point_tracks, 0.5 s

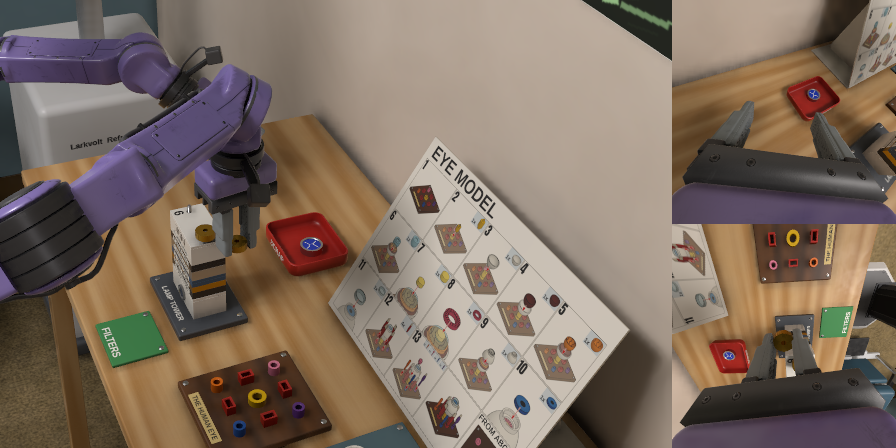R -132 21 1325, -6 80 60, -83 29 -47, 26. L -144 -124 1604, 76 61 23, -22 58 -79, 80. Camera 998, 6 -80 -60
0: (235.0, 163.5, 1.252)
1: (250.2, 233.7, 1.335)
2: (219.8, 244.0, 1.314)
10: (186.3, 98.1, 1.576)
11: (236.4, 162.2, 1.564)
12: (254.4, 130.0, 1.643)

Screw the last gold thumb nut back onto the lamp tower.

0: (212.2, 135.1, 1.275)
1: (211.9, 203.2, 1.361)
2: (215.4, 218.0, 1.335)
10: (186.3, 97.9, 1.575)
11: (236.3, 162.0, 1.564)
12: (254.4, 129.8, 1.643)
